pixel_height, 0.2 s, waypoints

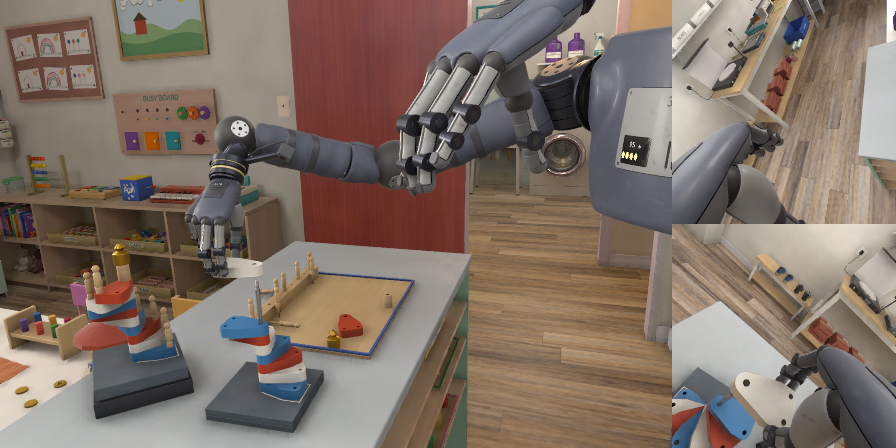R -196 284 837, 0 100 0, -28 0 -96, 43, tips 14 17 124, 24 76 125, 6 76 125, -11 43 55, -22 42 51. L 109 75 427, 0 100 0, 95 0 32, 96, tips 15 12 123, 21 -106 124, 4 -106 125, -13 -107 122, -28 -104 102. Base. Camera 541, -1 26 96, 100 5 0

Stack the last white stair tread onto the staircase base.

R226261256500501500485t505543484i498476494m499479493r500499500l500500500 L475166466
